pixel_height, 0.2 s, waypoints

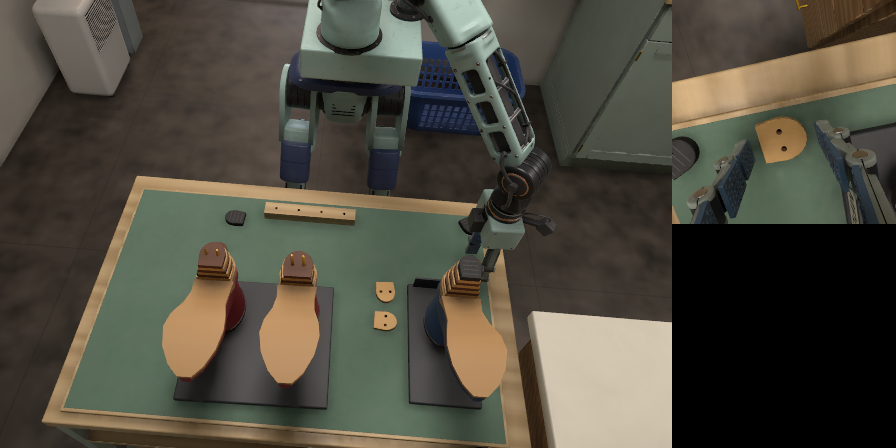R 331 888 542, 0 100 0, -2 0 -100, 64. Base. Camera 932, 4 82 58, 100 -5 0

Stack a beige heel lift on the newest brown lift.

R474263036500500500500 B500500500
